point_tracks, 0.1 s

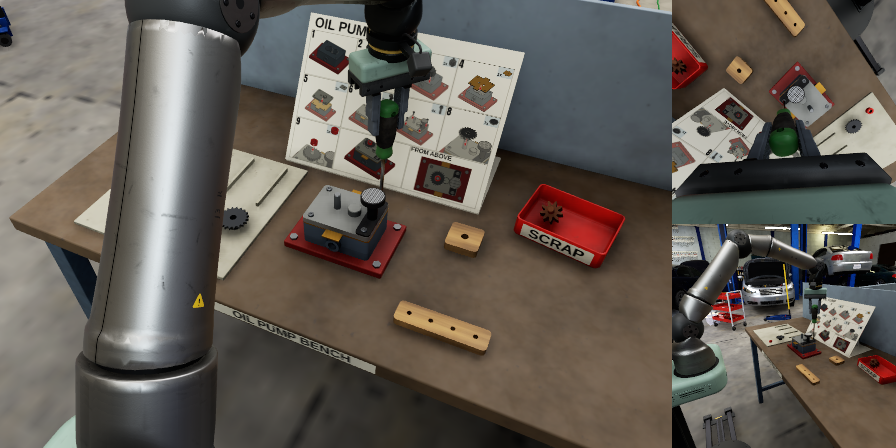R 77 -157 860, 1 71 71, -90 31 -30, 33. Camera 741, -1 -71 -70
0: (389.7, 50.0, 0.776)
1: (399.7, 117.7, 0.868)
2: (369.9, 126.2, 0.853)

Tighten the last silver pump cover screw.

0: (388.1, 51.7, 0.778)
1: (390.9, 123.4, 0.862)
2: (377.4, 123.1, 0.863)
